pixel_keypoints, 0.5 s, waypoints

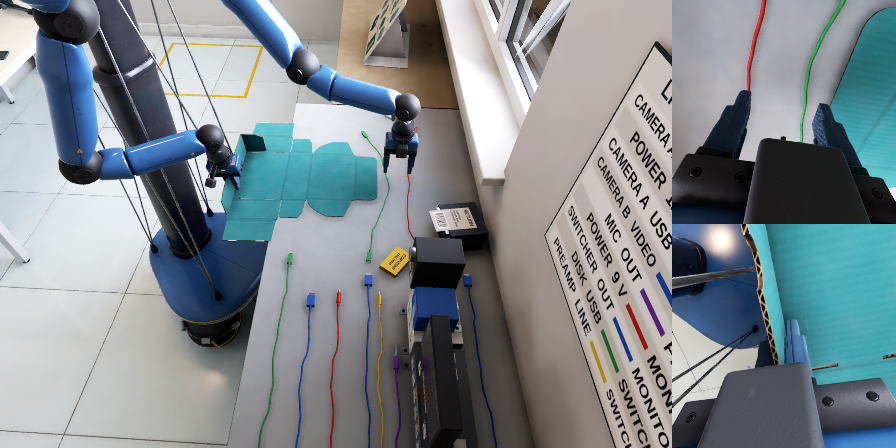R -323 -126 1392, 9 49 87, 99 -1 -10, 7. L 194 -177 1385, -1 66 75, -100 -5 3, 65. Base. Camera 1720, 1 -66 -75

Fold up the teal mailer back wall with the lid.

R393410506405444504410443504 L565366494547411495573413495
